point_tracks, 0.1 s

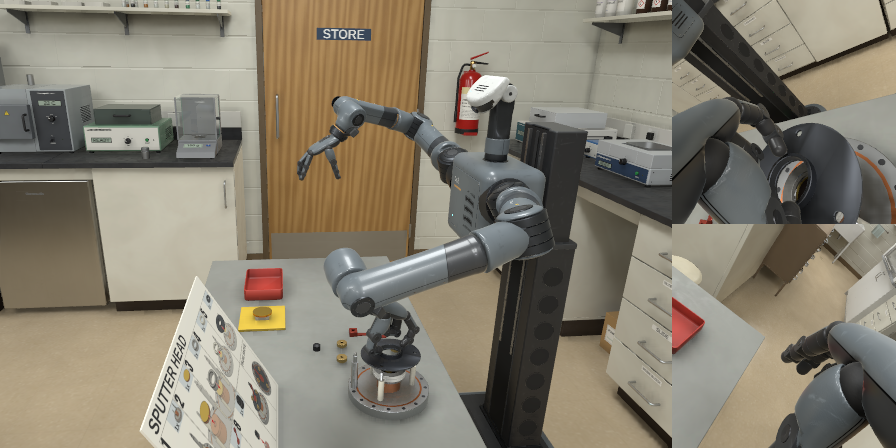R -53 -158 1657, -2 94 33, -99 1 -10, 96, tips 17 -13 122, 29 106 123, 6 107 125, -18 107 121. L 109 256 1035, -2 94 33, -81 18 -56, 26, tips 16 -17 108, 27 -75 109, 6 -45 64, -14 -43 57. Base. Camera 681, 2 -95 -33
0: (319.0, 138.0, 1.617)
1: (336.3, 174.6, 1.663)
2: (300.9, 174.7, 1.651)
3: (0.017, -0.013, 0.122)
4: (0.029, 0.106, 0.123)
5: (0.006, 0.107, 0.125)
6: (-0.018, 0.107, 0.121)
10: (391.6, 295.7, 0.995)
11: (380.0, 352.0, 1.022)
12: (396.8, 344.8, 1.048)
13: (0.016, -0.017, 0.108)
14: (0.027, -0.075, 0.109)
15: (0.006, -0.045, 0.064)
16: (-0.014, -0.043, 0.057)
base: (0.000, 0.000, 0.000)

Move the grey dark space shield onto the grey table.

0: (319.1, 138.0, 1.617)
1: (336.4, 174.6, 1.663)
2: (300.9, 174.7, 1.651)
10: (391.6, 294.6, 0.995)
11: (382.8, 349.8, 1.026)
12: (394.1, 344.9, 1.044)
13: (0.018, -0.029, 0.105)
14: (0.026, -0.064, 0.105)
15: (0.006, -0.045, 0.065)
16: (-0.013, -0.043, 0.056)
